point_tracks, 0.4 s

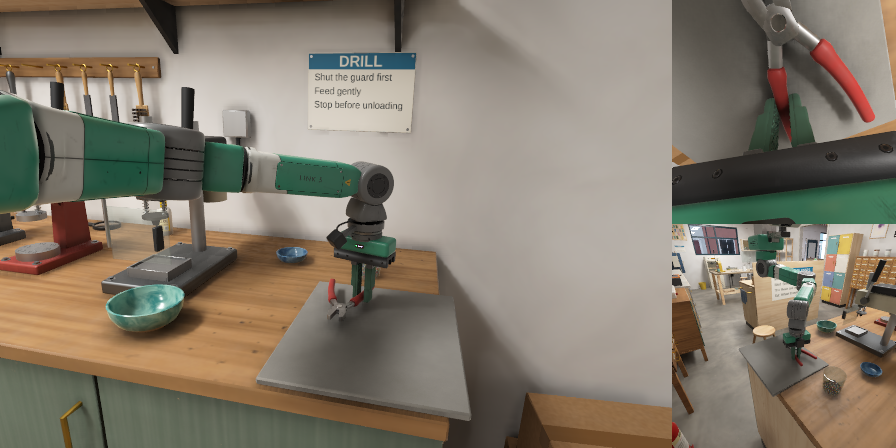R 53 139 777, -3 96 27, -88 -15 46, 13. Camera 1239, 3 -96 -26
0: (364.3, 235.1, 0.746)
1: (369.0, 294.7, 0.770)
2: (353.9, 290.8, 0.785)

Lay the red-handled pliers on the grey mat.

0: (366.6, 244.0, 0.746)
1: (377.7, 305.0, 0.764)
2: (350.2, 297.7, 0.791)
